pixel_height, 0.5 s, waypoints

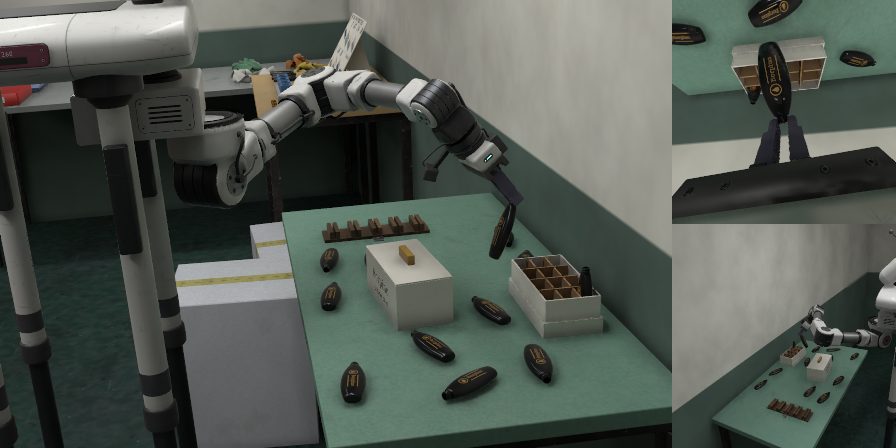R 285 479 1483, 61 79 5, -20 9 98, 12. Base. Camera 708, -2 33 95, 100 6 0

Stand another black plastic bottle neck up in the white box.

R518193236510512499488 B500500500
